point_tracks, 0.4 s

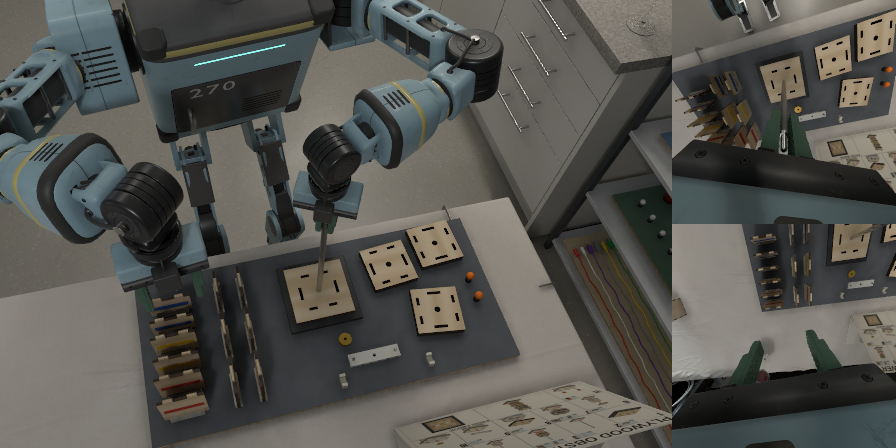R -230 100 863, -5 60 80, 93 -27 25, 60. L -20 2 1114, -7 53 85, 98 21 -5, 11. Base. Camera 1250, 7 -53 -84
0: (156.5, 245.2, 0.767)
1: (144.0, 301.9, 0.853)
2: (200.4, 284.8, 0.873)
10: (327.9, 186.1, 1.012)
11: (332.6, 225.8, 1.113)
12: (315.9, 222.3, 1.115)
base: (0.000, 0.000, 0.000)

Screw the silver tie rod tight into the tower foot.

0: (156.5, 245.8, 0.767)
1: (144.0, 302.4, 0.853)
2: (200.4, 285.3, 0.874)
10: (327.5, 186.7, 1.012)
11: (329.2, 226.1, 1.112)
12: (318.6, 223.0, 1.114)
